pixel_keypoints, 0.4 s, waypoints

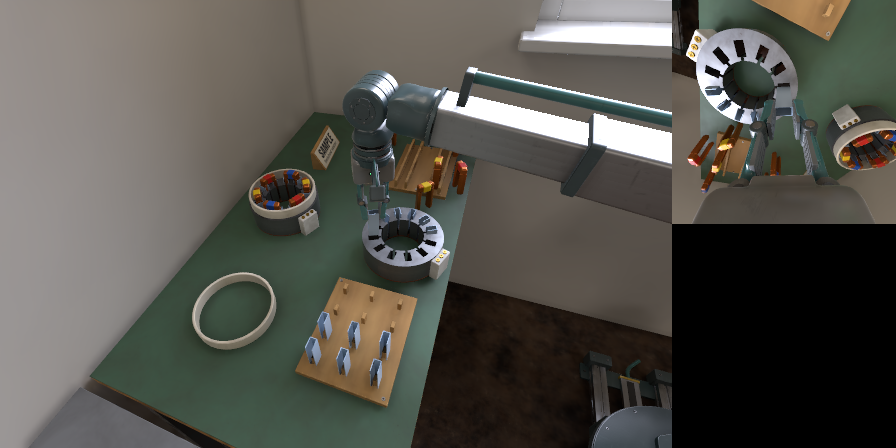R 73 -28 709, 9 70 71, -100 9 3, 20. Base. Camera 620, -9 -70 -70

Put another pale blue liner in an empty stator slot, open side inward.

R535417525544488522528490522 B500500500
